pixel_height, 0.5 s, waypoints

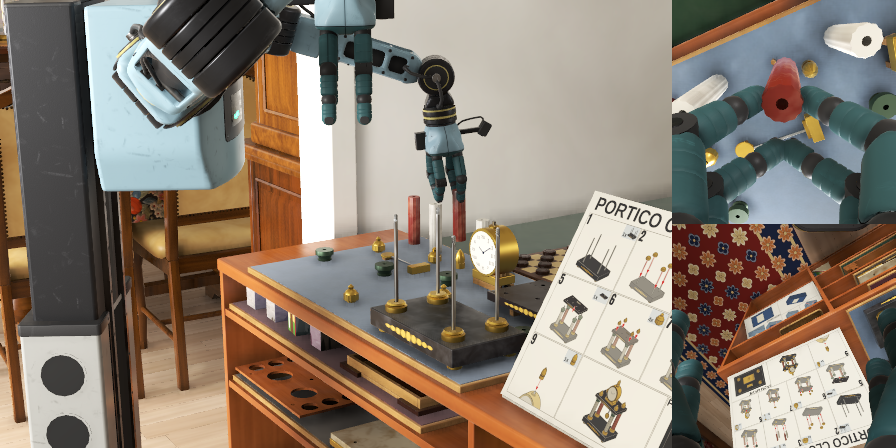R 8 179 1233, 0 100 0, 1 0 100, 112, tips 19 -66 131, 19 66 131, -19 66 131, -19 -66 131. L 194 461 1990, 11 99 1, 12 0 -99, 15, tips 19 15 130, 19 -17 130, -19 -5 126, -19 5 126. Base. Camera 603, -1 25 97, 100 2 0

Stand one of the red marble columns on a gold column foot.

R346103424500500500500i500500500m500500500 L453168213500498500485t500480490i500533481m500520487r500481488 B500500500
